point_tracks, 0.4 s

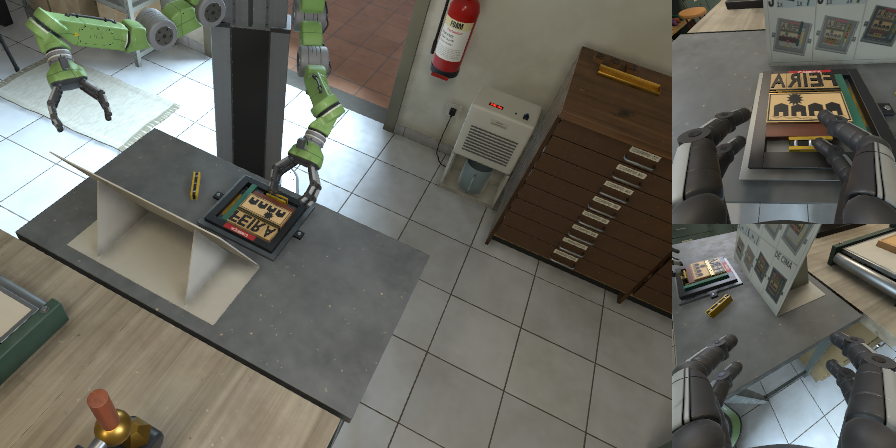R -655 -272 1295, 35 93 4, -82 33 -46, 104, tips 18 -60 147, 18 60 147, -18 59 147, -18 -60 147. L -126 -80 1328, -41 90 -10, -89 -38 26, 74, tips 18 45 147, 18 -45 147, -18 -54 146, -18 44 146. Base. Camera 1007, 14 -66 -74
0: (65.3, 74.4, 1.290)
1: (107.3, 112.7, 1.323)
2: (57.1, 124.0, 1.267)
3: (0.018, -0.060, 0.147)
4: (0.018, 0.060, 0.147)
5: (-0.018, 0.059, 0.147)
6: (-0.018, -0.060, 0.147)
10: (306.6, 152.9, 1.340)
11: (272.5, 186.7, 1.340)
12: (303.2, 199.5, 1.316)
13: (0.018, 0.045, 0.147)
14: (0.018, -0.045, 0.147)
15: (-0.018, -0.054, 0.146)
16: (-0.018, 0.044, 0.146)
base: (0.000, 0.000, 0.000)

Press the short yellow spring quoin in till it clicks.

0: (65.3, 74.6, 1.289)
1: (107.4, 112.8, 1.323)
2: (57.0, 124.2, 1.266)
5: (-0.018, 0.060, 0.147)
10: (305.7, 157.8, 1.354)
11: (272.2, 191.4, 1.356)
12: (302.5, 204.1, 1.331)
16: (-0.018, 0.044, 0.148)
